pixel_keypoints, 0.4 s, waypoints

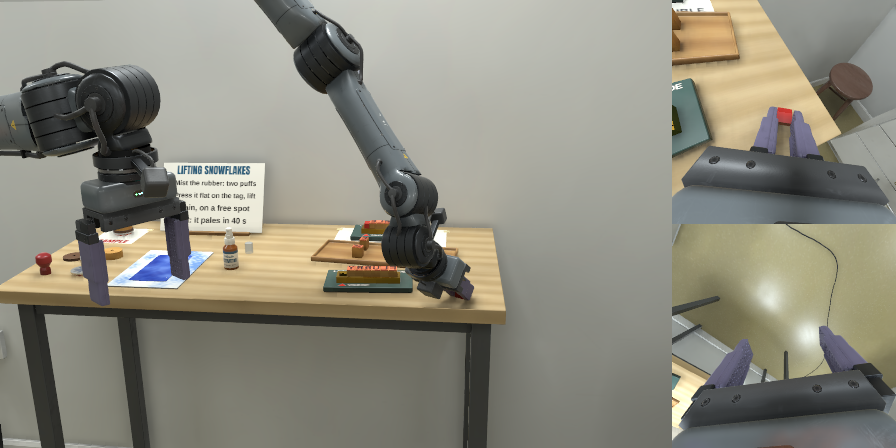R -227 65 824, 4 96 28, -71 23 -67, 94. L 226 119 1295, 53 41 74, 76 17 -63, 21. Base. Camera 507, -3 -96 -28

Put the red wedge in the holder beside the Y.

R293432500 L594545496626583501617580491 B500500500
